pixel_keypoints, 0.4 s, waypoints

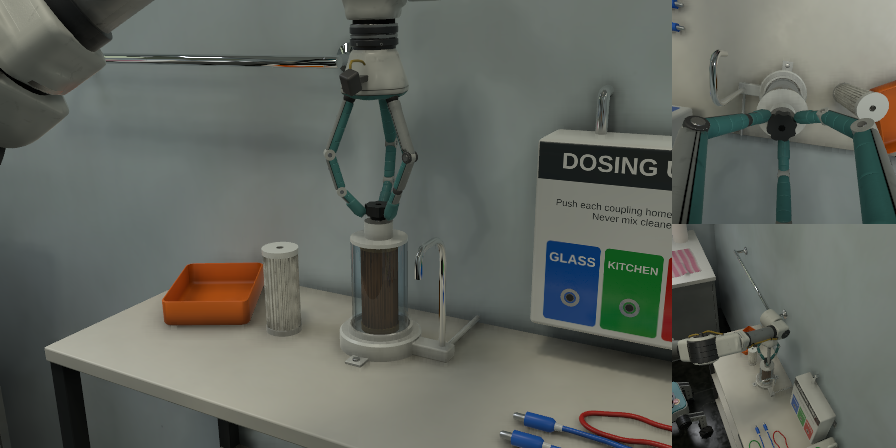R 53 -22 984, 3 96 28, -60 -21 77, 32, tips 0 -24 200, 17 11 200, -20 11 199. Base. Camera 456, -3 -96 -28

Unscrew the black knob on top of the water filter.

R538336500552471523527473478t500526491i475483488m527485489 B500500500
